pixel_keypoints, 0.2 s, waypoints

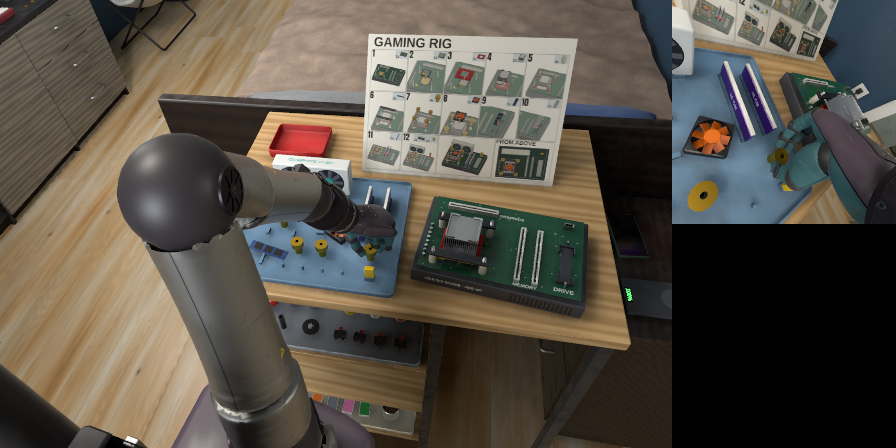R 66 44 948, 8 67 74, 89 -39 26, 17, tips 15 29 124, 23 60 125, 6 61 125, -10 40 61, -21 40 55. Base. Camera 774, -8 -68 -73

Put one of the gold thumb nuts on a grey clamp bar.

R531463494528534497538526493t501512497i499496499m500493497r500500497l500500498 B500500500
